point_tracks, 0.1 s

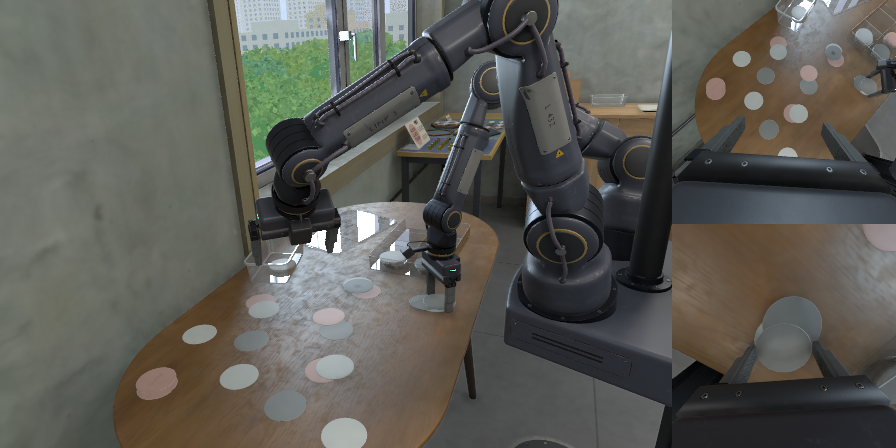R 259 186 1210, 5 92 38, -30 -35 89, 81. L -70 44 805, -8 62 78, 96 -16 23, 110. Base. Camera 1398, -6 -93 -37
0: (439.9, 254.4, 1.164)
1: (448.8, 307.5, 1.165)
2: (428.9, 288.0, 1.254)
10: (294.6, 202.7, 0.711)
11: (330.8, 243.1, 0.820)
12: (254.3, 256.4, 0.790)
base: (0.000, 0.000, 0.000)

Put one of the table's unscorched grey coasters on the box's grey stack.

0: (439.8, 254.7, 1.166)
1: (449.0, 307.6, 1.166)
2: (429.5, 288.9, 1.254)
10: (294.5, 202.7, 0.711)
11: (330.8, 243.1, 0.820)
12: (254.3, 256.4, 0.790)
